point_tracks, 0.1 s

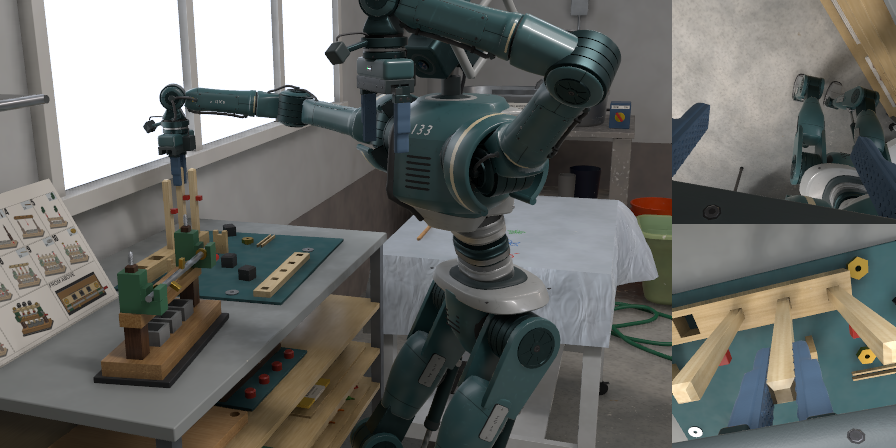R -395 -111 2015, 3 97 26, 28 -26 93, 15. L 74 -130 1214, 2 97 26, -34 -24 91, 110. Base. Camera 613, -2 -97 -26
0: (175.0, 131.7, 1.984)
1: (175.6, 180.4, 1.998)
2: (182.0, 177.6, 2.031)
10: (383.2, 57.5, 1.183)
11: (367.6, 132.2, 1.273)
12: (401.7, 144.2, 1.155)
base: (0.000, 0.000, 0.000)

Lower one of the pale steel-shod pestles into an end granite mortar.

0: (173.7, 112.6, 1.967)
1: (174.9, 161.6, 1.985)
2: (180.0, 159.6, 2.010)
10: (383.7, 57.8, 1.182)
11: (368.0, 132.4, 1.272)
12: (402.1, 144.5, 1.154)
